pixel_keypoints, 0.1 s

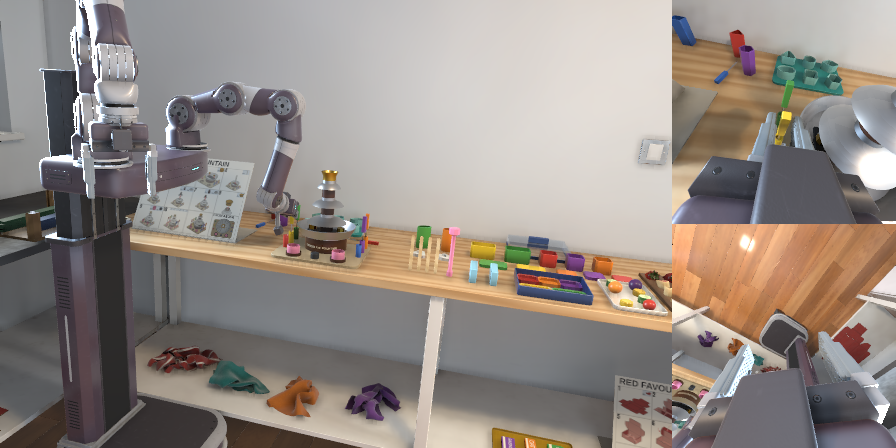R -399 -64 948, -6 96 26, -87 8 -48, 94. L -155 -36 1745, 20 22 95, 96 13 -23, 24. Base. Camera 1337, 6 -97 -25

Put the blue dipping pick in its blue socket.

R283350500 L444470500460484500448482500 B500500500
